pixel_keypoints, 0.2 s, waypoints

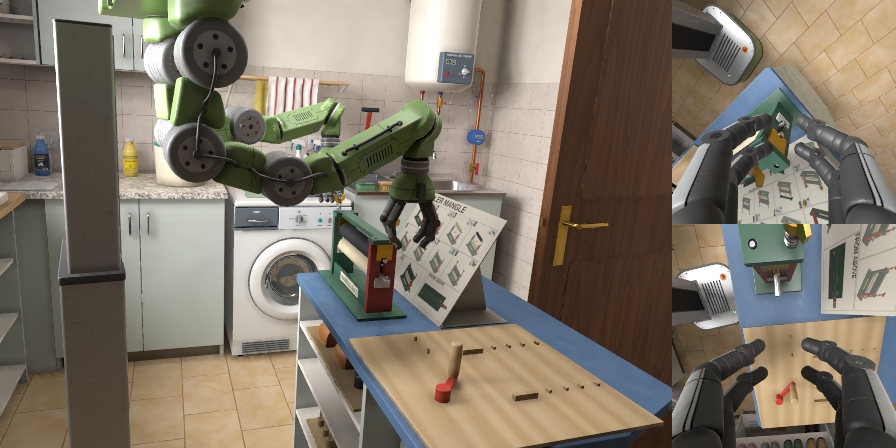R 158 35 1160, -5 96 28, 97 -2 25, 40, tips 18 -28 147, 18 28 147, -18 28 146, -18 -28 147. L -19 -80 1608, -1 100 6, 42 -5 90, 26, tips 19 20 147, 18 -21 147, -18 -21 147, -18 21 147. Base. Camera 524, 6 -97 -23

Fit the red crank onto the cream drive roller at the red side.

R582467459562549463592548462t500500500i500500500m500500500r500500500 L494415511498474503491473512t500500500i500501500m500500500r500500500 B500500500
